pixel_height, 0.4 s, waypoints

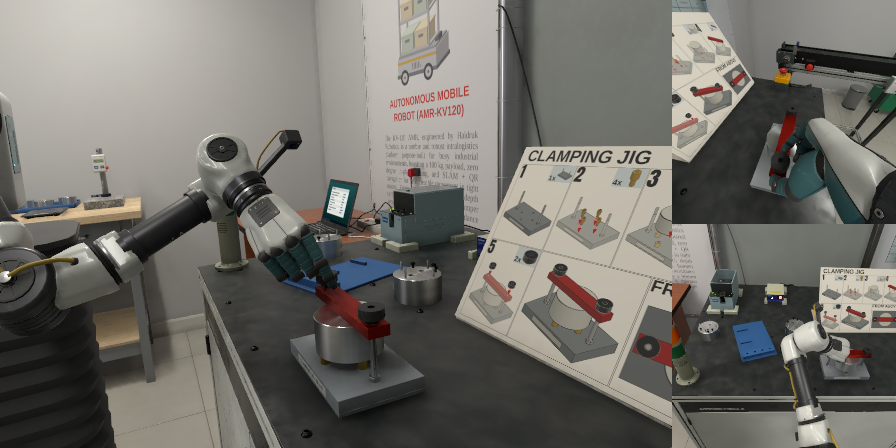R -28 188 609, 50 85 15, 29 0 -96, 22, tips 15 21 124, 15 72 125, 6 43 72, -10 40 62, -21 40 57. Base. Camera 282, -1 19 98, 100 6 0

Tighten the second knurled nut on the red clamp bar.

R324273095486474518501t500501500i499501500m500500503r500500503l500500503 B500500500
